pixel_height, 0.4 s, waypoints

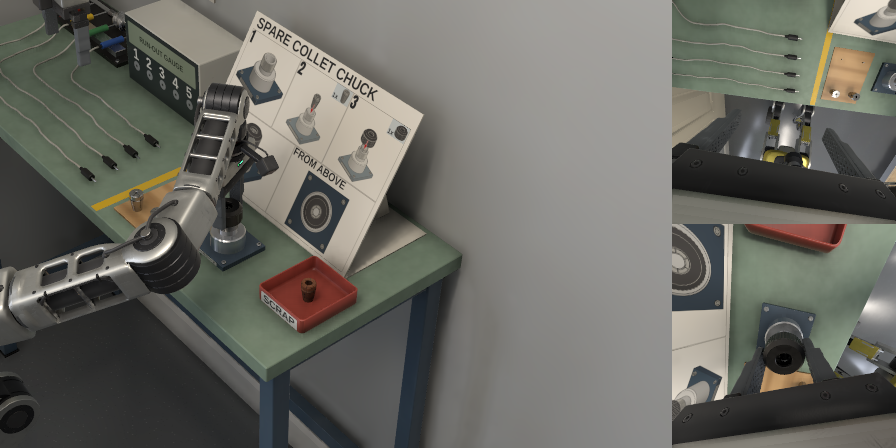R -125 1144 1440, 0 100 0, -40 0 -92, 49. L -405 955 1641, 0 100 0, 59 0 -81, 110. Base. Camera 1221, 3 63 78, 100 -5 0

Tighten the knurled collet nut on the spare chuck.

R226210077500604500490 L067041266 B500500500
